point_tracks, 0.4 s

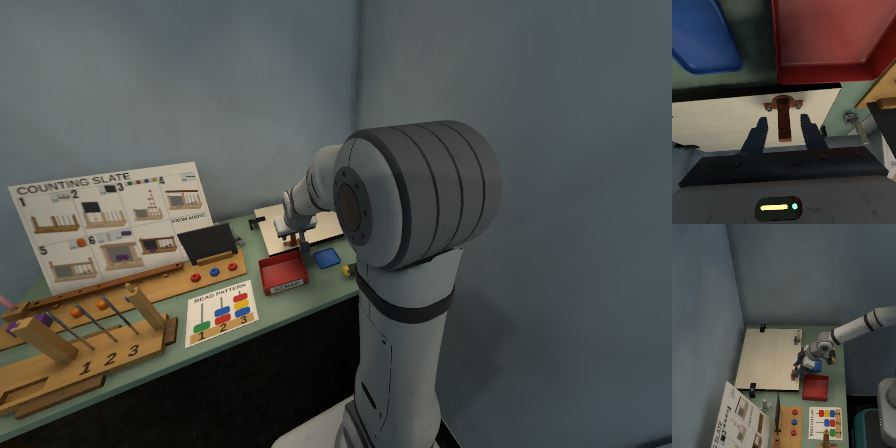R -139 33 718, -26 36 90, -90 25 -36, 47. Base. Camera 515, 0 -82 -58
0: (295.4, 219.0, 0.611)
1: (301.6, 230.5, 0.730)
2: (281.5, 236.0, 0.706)
base: (0.000, 0.000, 0.000)

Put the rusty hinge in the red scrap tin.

0: (295.4, 219.0, 0.611)
1: (300.9, 230.7, 0.730)
2: (282.2, 235.8, 0.707)
